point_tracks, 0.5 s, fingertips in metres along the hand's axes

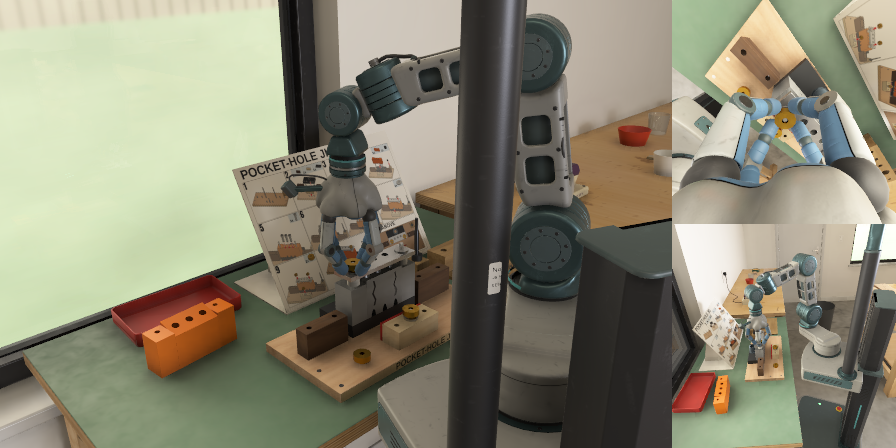R 24 64 1096, 3 93 38, 71 -29 64, 28, tips 0 -19 158, 21 0 157, 0 29 157, -24 0 158. Base. Camera 609, -4 -93 -37
0: (347.4, 194.4, 1.051)
1: (339.3, 265.0, 1.081)
2: (358.8, 255.9, 1.112)
3 thumb: (0.000, -0.019, 0.158)
4 index: (0.021, 0.000, 0.157)
5 middle: (0.000, 0.029, 0.157)
6 ring: (-0.024, 0.000, 0.158)
base: (0.000, 0.000, 0.000)

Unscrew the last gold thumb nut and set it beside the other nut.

0: (347.4, 194.0, 1.052)
1: (352.7, 263.1, 1.085)
2: (346.5, 257.0, 1.109)
3 thumb: (0.000, -0.003, 0.149)
4 index: (-0.002, 0.000, 0.144)
5 middle: (0.000, 0.005, 0.146)
6 ring: (0.005, 0.000, 0.143)
